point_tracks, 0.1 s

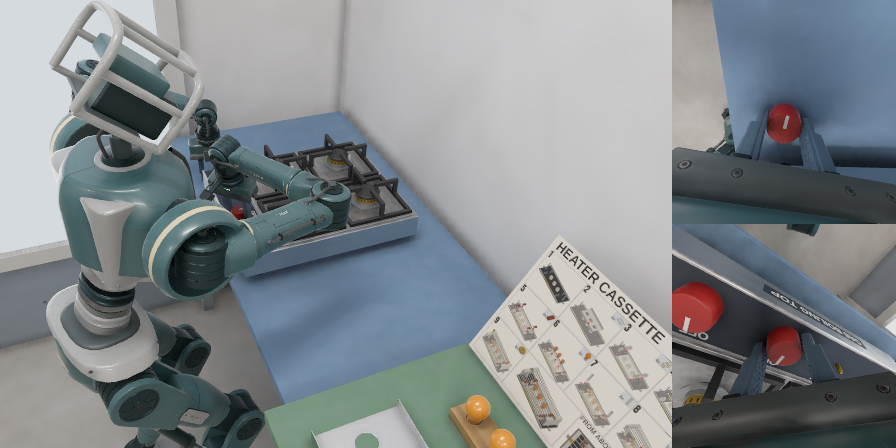R -249 -32 1559, 2 64 77, -93 -27 25, 41. L -372 -144 1823, -5 78 62, 97 -10 21, 37. Base. Camera 1066, 6 -78 -62
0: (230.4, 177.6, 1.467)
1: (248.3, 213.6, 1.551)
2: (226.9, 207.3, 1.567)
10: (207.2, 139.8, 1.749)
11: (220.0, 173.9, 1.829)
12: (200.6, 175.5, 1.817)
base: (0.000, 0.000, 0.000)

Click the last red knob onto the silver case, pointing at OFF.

0: (230.7, 178.0, 1.467)
1: (249.9, 214.5, 1.550)
2: (225.8, 207.4, 1.568)
10: (206.5, 132.1, 1.733)
11: (217.6, 167.5, 1.810)
12: (201.8, 167.9, 1.804)
